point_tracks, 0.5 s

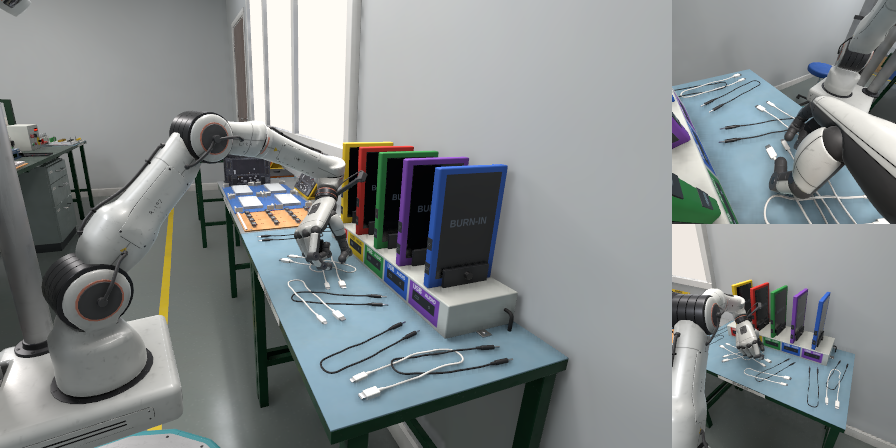R 1 114 988, 34 94 1, -62 23 -75, 20, tips 24 38 155, 24 96 156, 9 62 106, -15 57 94, -31 56 85. Base. Camera 452, 2 -95 -30
0: (320.0, 223.3, 0.987)
1: (340.1, 264.1, 1.003)
2: (330.8, 268.9, 0.973)
3: (0.024, 0.038, 0.155)
4: (0.024, 0.096, 0.156)
5: (0.009, 0.062, 0.106)
6: (-0.015, 0.057, 0.094)
7: (-0.031, 0.056, 0.085)
base: (0.000, 0.000, 0.000)

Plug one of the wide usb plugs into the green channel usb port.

0: (319.8, 226.8, 0.990)
1: (339.8, 267.5, 1.006)
2: (330.6, 272.3, 0.976)
4: (0.024, 0.095, 0.156)
5: (0.009, 0.062, 0.105)
7: (-0.030, 0.055, 0.085)
